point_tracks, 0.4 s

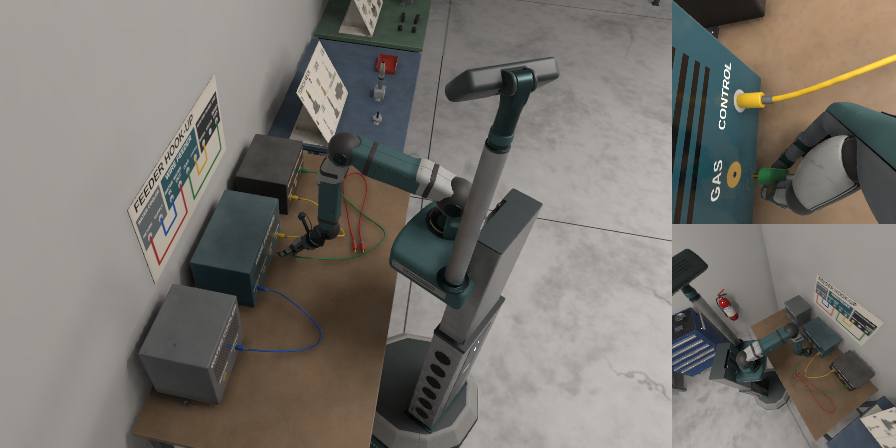R -185 106 1943, -86 49 16, 20 3 98, 4, tips 15 33 125, 16 59 126, 6 45 62. Base. Camera 2438, 4 -66 -75
0: (311.7, 236.3, 1.924)
1: (282.3, 252.7, 1.932)
2: (284.3, 252.5, 1.955)
3: (0.015, 0.033, 0.125)
4: (0.016, 0.059, 0.126)
5: (0.006, 0.045, 0.062)
base: (0.000, 0.000, 0.000)

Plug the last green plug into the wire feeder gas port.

0: (311.7, 236.3, 1.924)
1: (282.5, 252.7, 1.933)
2: (284.1, 252.5, 1.953)
3: (0.018, 0.049, 0.119)
4: (0.019, 0.041, 0.120)
base: (0.000, 0.000, 0.001)
